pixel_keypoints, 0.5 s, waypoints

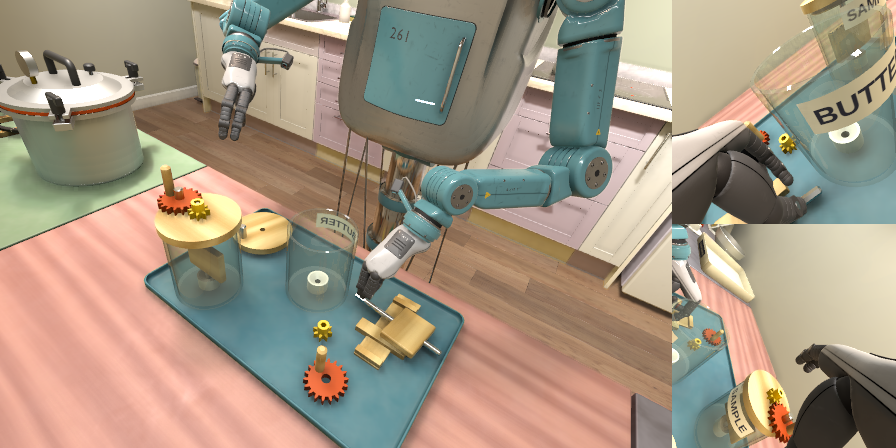R -180 -159 633, -24 91 34, 15 38 -91, 96, tips 17 -36 107, 21 129 108, 4 129 109. L 61 117 644, -22 71 67, 65 -41 64, 8, tips 15 -30 124, 15 -62 125, 6 -44 74. Base. Camera 532, 11 -79 -60

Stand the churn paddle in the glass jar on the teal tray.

Rt499499499i500501499m500500500 L552542516535600511528610517t500500499i500500500m500500500 B500500500
